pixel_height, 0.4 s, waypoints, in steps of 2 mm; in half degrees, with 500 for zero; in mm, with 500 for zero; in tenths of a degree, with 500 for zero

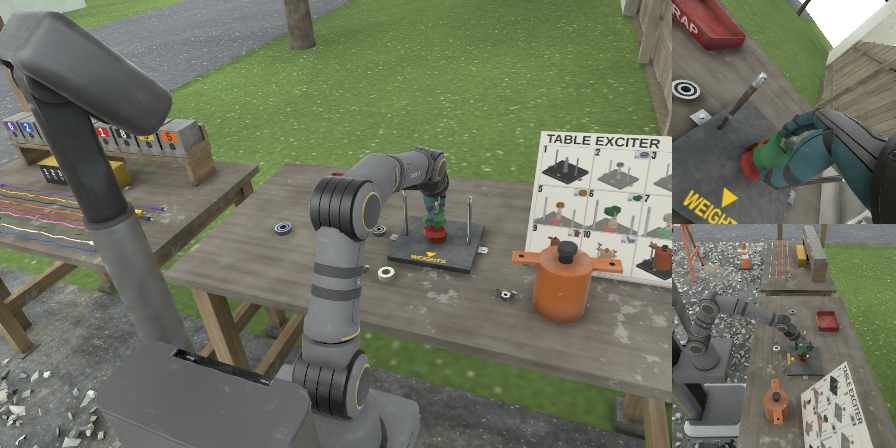R 158 616 944, 0 100 0, 42 0 91, 49, tips 12 8 105, 20 69 105, 6 70 105. Base. Camera 1532, -7 54 84, 99 13 0

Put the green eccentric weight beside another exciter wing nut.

R434196484500500500485t501525496i499487498m500487497 B500500500
